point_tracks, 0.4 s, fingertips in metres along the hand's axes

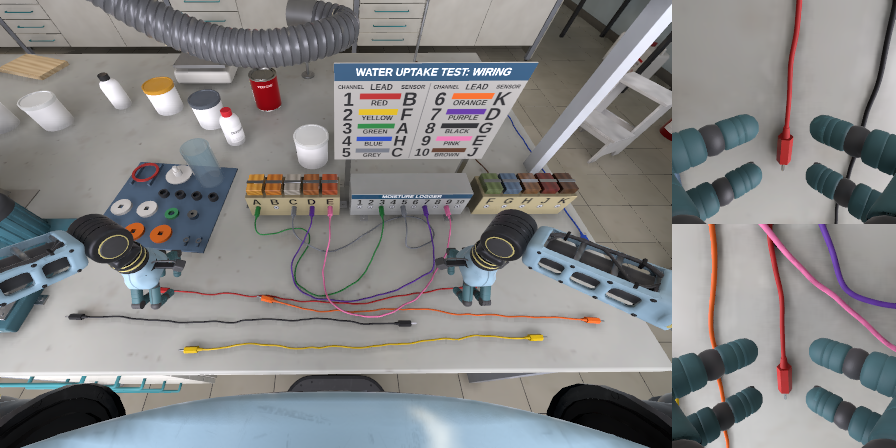R 293 141 636, 0 56 83, -4 -83 56, 29, tips 19 -23 110, 19 22 109, -19 22 109, -19 -22 109. L -395 146 633, 0 55 83, -1 83 -55, 29, tips 19 22 109, 19 -23 109, -19 -22 109, -19 22 109. Base. Head 0 56. Camera 645, 0 -56 -83
0: (480.5, 259.9, 0.536)
1: (461.0, 292.1, 0.622)
2: (455.0, 272.5, 0.649)
3 thumb: (0.019, -0.023, 0.110)
4 index: (0.019, 0.022, 0.109)
5 middle: (-0.019, 0.022, 0.109)
6 ring: (-0.019, -0.022, 0.109)
10: (137.4, 262.8, 0.533)
11: (165.0, 294.6, 0.620)
12: (172.3, 274.8, 0.647)
13 thumb: (0.019, 0.022, 0.109)
14 index: (0.019, -0.023, 0.109)
15 middle: (-0.019, -0.022, 0.109)
16 ring: (-0.019, 0.022, 0.109)
base: (0.000, 0.000, 0.000)
head: (0.001, 0.981)

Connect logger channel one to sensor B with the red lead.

0: (475.9, 266.4, 0.558)
1: (457.1, 294.1, 0.648)
2: (452.4, 279.3, 0.669)
3 thumb: (0.019, -0.017, 0.110)
4 index: (0.019, 0.017, 0.109)
5 middle: (-0.019, 0.017, 0.109)
6 ring: (-0.019, -0.017, 0.109)
10: (147.4, 269.5, 0.555)
11: (172.9, 297.0, 0.644)
12: (178.9, 282.3, 0.665)
13 thumb: (0.019, 0.016, 0.109)
14 index: (0.019, -0.016, 0.109)
15 middle: (-0.019, -0.016, 0.109)
16 ring: (-0.019, 0.016, 0.109)
head: (0.003, 0.979)
